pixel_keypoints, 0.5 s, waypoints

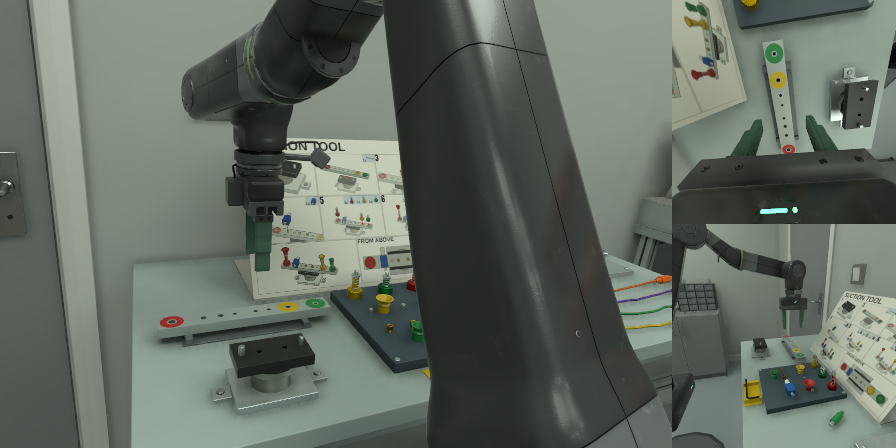R -116 44 660, -7 96 28, 35 29 -89, 62. Base. Camera 364, 7 -95 -29

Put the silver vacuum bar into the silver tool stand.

R414474521407573519419606524 B500500500
